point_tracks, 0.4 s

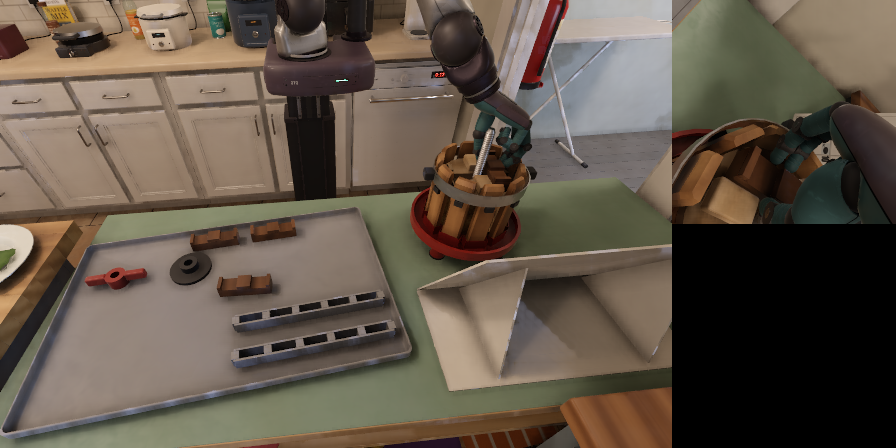R 308 -127 655, 1 84 54, 100 2 -5, 30, tips 15 24 124, 24 69 125, 6 69 125, -10 42 56, -22 41 51. Base. Camera 1415, -2 -73 -68
0: (509.8, 93.6, 0.590)
1: (479.8, 157.9, 0.656)
2: (506.1, 158.3, 0.653)
3: (0.015, 0.024, 0.124)
4: (0.024, 0.069, 0.125)
5: (0.006, 0.069, 0.125)
6: (-0.010, 0.042, 0.056)
7: (-0.022, 0.041, 0.051)
base: (0.000, 0.000, 0.000)

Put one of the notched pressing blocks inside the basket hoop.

0: (519.9, 63.5, 0.554)
1: (486.2, 134.7, 0.621)
2: (515.7, 135.0, 0.618)
3: (0.014, 0.021, 0.124)
4: (0.023, 0.070, 0.125)
5: (0.007, 0.070, 0.125)
6: (-0.010, 0.041, 0.056)
7: (-0.021, 0.041, 0.052)
